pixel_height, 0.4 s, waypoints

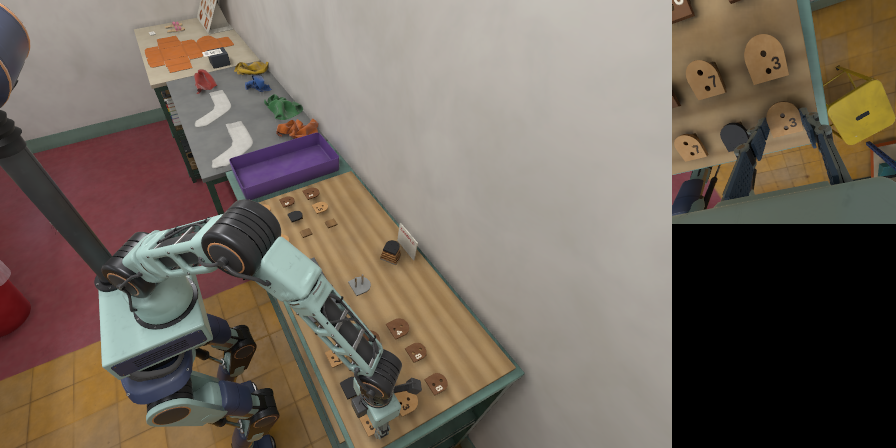R 57 954 257, 0 100 0, 44 0 -90, 55. Base. Camera 995, -2 73 68, 100 3 0

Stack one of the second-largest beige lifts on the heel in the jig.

R371409061500500500496
